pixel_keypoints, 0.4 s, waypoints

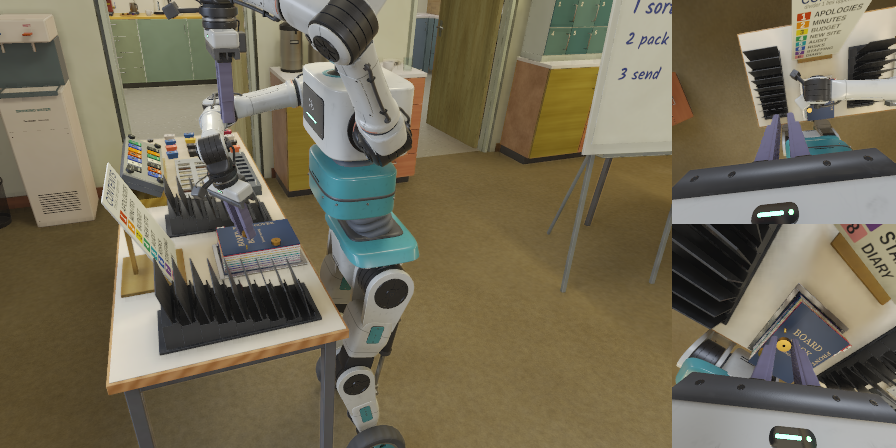R -237 20 1229, 17 74 65, -77 -32 56, 26. L -221 -223 950, -3 88 48, -35 -46 82, 14. Base. Camera 1540, 3 -87 -49

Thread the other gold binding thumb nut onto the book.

R396459501413513507407510495 L386244500390333500393340500 B500500500
